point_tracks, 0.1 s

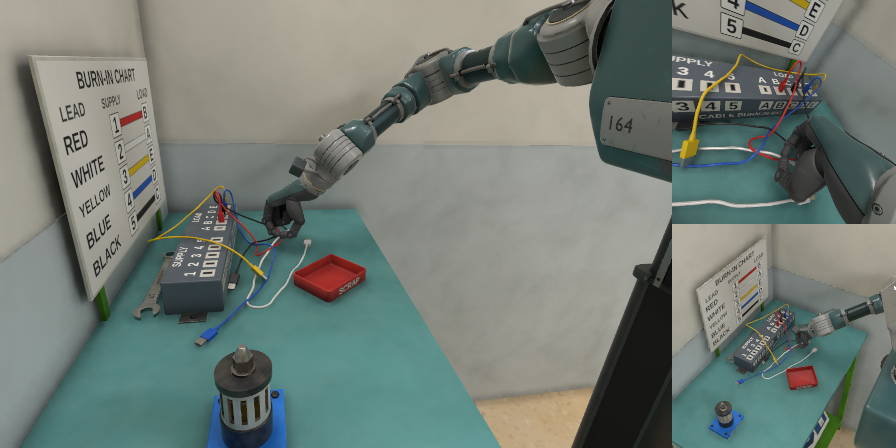R -118 33 807, -13 96 23, -86 -23 46, 0, tips 18 40 106, 19 53 108, 6 45 63, -10 43 56, -22 42 51. Base. Camera 1194, 4 -92 -39
0: (284.8, 182.6, 0.779)
1: (283.1, 239.7, 0.803)
2: (275.6, 237.4, 0.812)
3: (0.018, 0.040, 0.106)
4: (0.019, 0.053, 0.108)
5: (0.006, 0.045, 0.063)
6: (-0.010, 0.043, 0.056)
7: (-0.022, 0.042, 0.051)
base: (0.000, 0.000, 0.000)

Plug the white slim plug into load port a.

0: (296.8, 184.3, 0.780)
1: (293.1, 241.1, 0.804)
2: (286.5, 238.4, 0.816)
3: (0.018, 0.047, 0.102)
4: (0.020, 0.045, 0.103)
